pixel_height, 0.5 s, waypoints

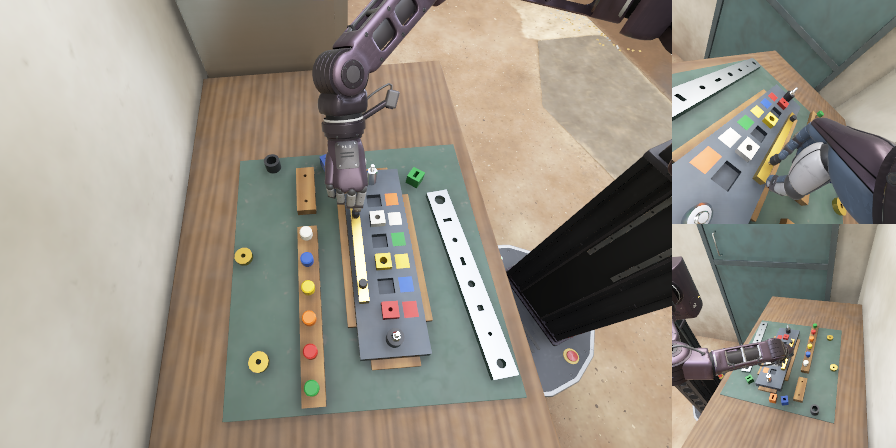R 16 514 318, 1 100 0, 7 0 -100, 13, tips 13 21 105, 13 57 106, 5 36 62, -9 34 55, -18 33 48. Base. Camera 599, -3 89 46, 100 3 0

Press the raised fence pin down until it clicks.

R354199077500500500499t501500500i500500500m500500500r500499501l500500500 B500500500
